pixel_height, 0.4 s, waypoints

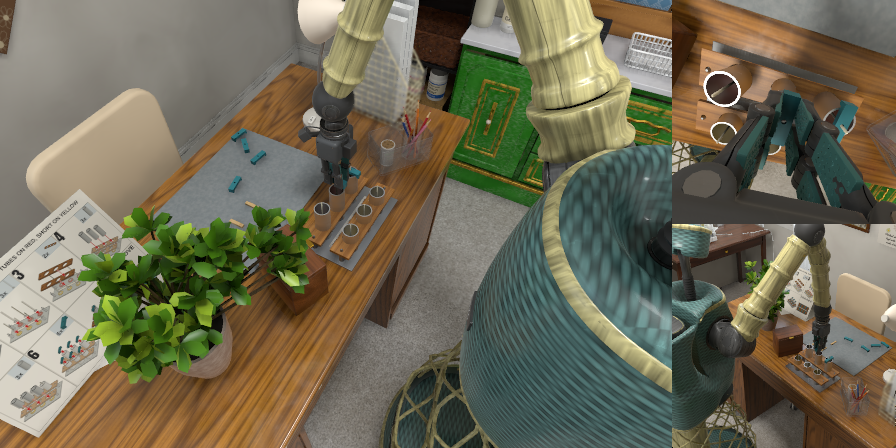R -19 777 721, 0 100 0, 51 0 86, 15. Base. Camera 942, -2 80 59, 100 3 0

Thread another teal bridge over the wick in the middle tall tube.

R335181144500500500485 B500500500
